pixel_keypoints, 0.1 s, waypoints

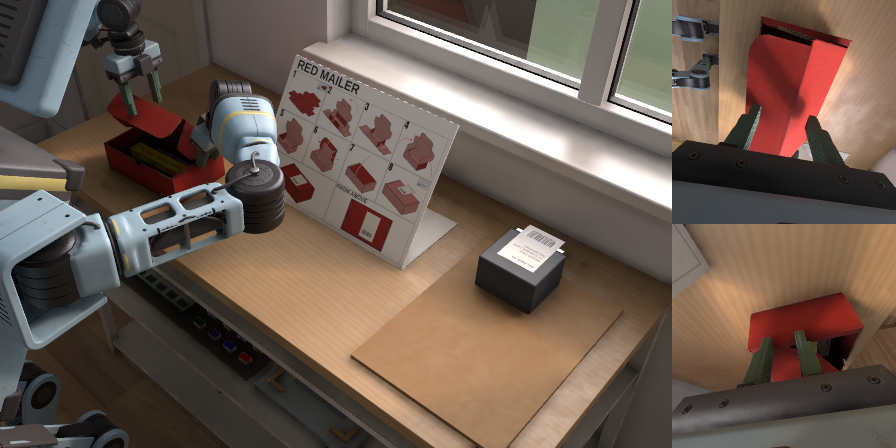R -278 -144 1628, -35 49 80, -63 51 -59, 29. L -411 -259 1606, 9 80 59, 63 -50 60, 58. Base. Camera 1009, 0 -77 -64

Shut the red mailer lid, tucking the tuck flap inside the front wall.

R383358505381399506363416503 L295254506322321505296342508 B500500500
